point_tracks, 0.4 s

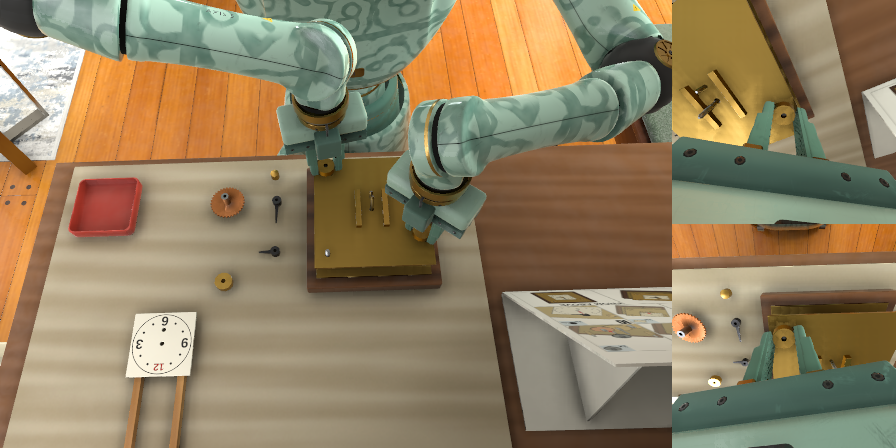R -16 -91 719, 2 44 90, 97 -21 8, 25. L 122 5 668, 3 44 90, 79 53 -29, 25. Base. Camera 706, -3 -44 -90
0: (320.4, 110.4, 0.611)
1: (309.8, 165.4, 0.717)
2: (339.2, 159.3, 0.720)
10: (435.9, 182.2, 0.560)
11: (436.3, 235.6, 0.661)
12: (408.8, 218.2, 0.675)
base: (0.000, 0.000, 0.000)

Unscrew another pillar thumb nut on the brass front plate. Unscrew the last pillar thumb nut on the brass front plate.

0: (320.4, 111.3, 0.612)
1: (306.3, 156.2, 0.725)
2: (342.8, 169.5, 0.714)
10: (435.5, 181.8, 0.560)
11: (428.6, 245.0, 0.655)
12: (414.6, 210.2, 0.679)
